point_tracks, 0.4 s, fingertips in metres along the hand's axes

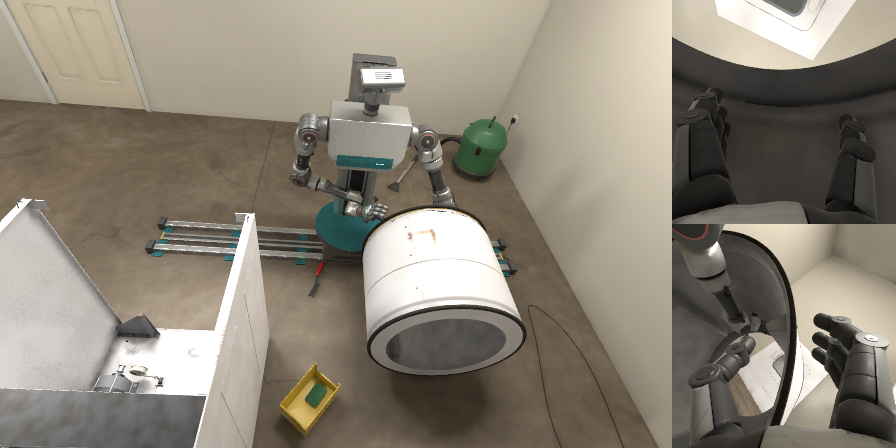R 256 -38 1711, 71 17 -68, -53 -50 -68, 67, tips 0 -43 145, 23 41 146, 0 41 147, -23 41 147. L 610 318 1383, 4 43 -90, 92 33 20, 126, tips 0 76 145, 23 -74 147, 0 -74 147, -23 -74 147. Base. Camera 1725, 8 -69 -72
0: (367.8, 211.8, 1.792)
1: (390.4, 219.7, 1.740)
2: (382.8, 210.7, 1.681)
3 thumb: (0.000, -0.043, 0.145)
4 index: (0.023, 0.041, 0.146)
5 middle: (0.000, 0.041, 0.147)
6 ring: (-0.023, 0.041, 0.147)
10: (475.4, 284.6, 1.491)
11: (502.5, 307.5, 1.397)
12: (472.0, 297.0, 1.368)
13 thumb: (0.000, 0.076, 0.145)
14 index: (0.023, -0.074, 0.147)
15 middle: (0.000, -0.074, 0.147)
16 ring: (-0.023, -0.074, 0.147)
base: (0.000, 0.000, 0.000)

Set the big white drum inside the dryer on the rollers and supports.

0: (372.2, 211.3, 1.760)
1: (393.3, 219.7, 1.699)
2: (389.5, 214.1, 1.662)
3 thumb: (0.000, -0.025, 0.145)
4 index: (0.023, 0.022, 0.146)
5 middle: (0.000, 0.022, 0.147)
6 ring: (-0.023, 0.022, 0.147)
10: (477.1, 282.4, 1.479)
11: (504.5, 305.3, 1.385)
12: (473.8, 294.6, 1.357)
